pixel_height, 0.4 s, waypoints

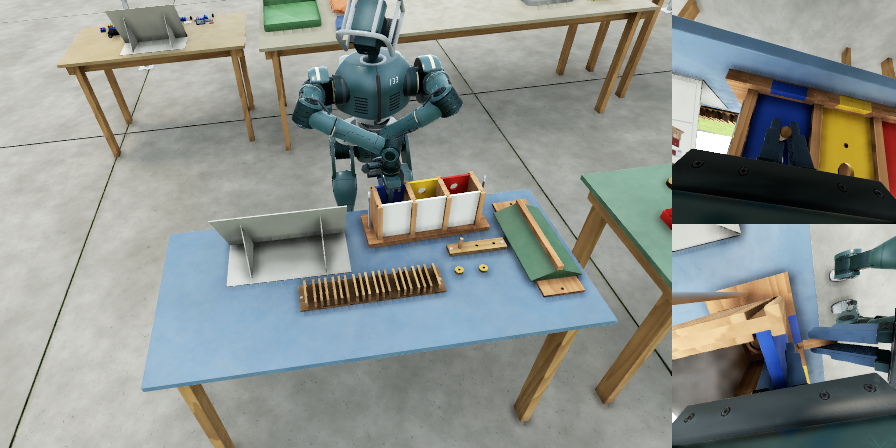R 131 1095 1253, -1 100 0, -15 0 99, 9. L 125 1117 1303, 12 65 -75, 99 0 15, 12. Base. Camera 1203, -4 69 72, 100 5 0

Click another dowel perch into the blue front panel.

R388197108500500500491 L386197078500500500488 B500500500
